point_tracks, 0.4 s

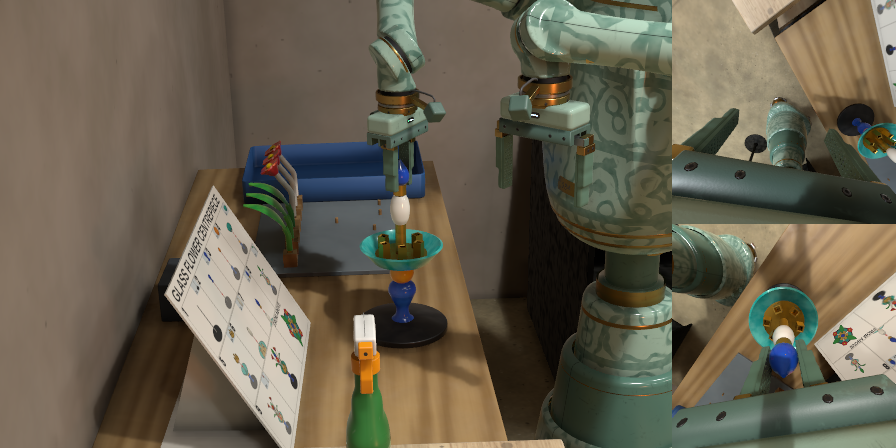R 103 -71 1730, 4 93 37, -59 32 -74, 30. L 276 -49 1411, 5 93 37, -71 -23 66, 110. Base. Camera 847, -4 -93 -37
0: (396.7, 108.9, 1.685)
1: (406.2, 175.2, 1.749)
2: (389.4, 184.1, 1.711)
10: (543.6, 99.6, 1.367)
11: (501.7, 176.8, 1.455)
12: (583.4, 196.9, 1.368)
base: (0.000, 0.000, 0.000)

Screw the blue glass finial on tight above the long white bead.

0: (397.3, 108.6, 1.685)
1: (408.7, 174.0, 1.752)
2: (388.0, 184.8, 1.707)
10: (544.1, 99.3, 1.367)
11: (502.1, 176.5, 1.455)
12: (583.9, 196.6, 1.368)
